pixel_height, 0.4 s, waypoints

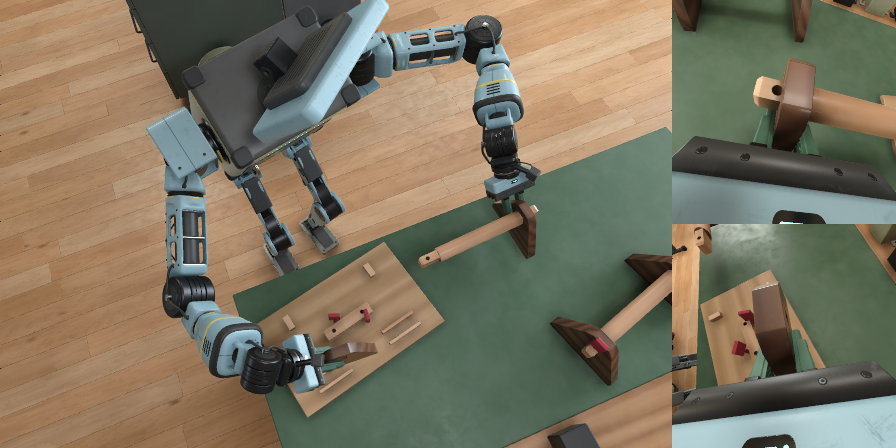R -45 1173 192, 67 70 22, 31 0 -95, 23. L 418 1219 552, 29 71 -64, -91 0 -41, 23. Base. Camera 1331, -3 91 40, 100 4 0

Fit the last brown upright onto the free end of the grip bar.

R352332177501537499477 L515215112499499500477 B500500500
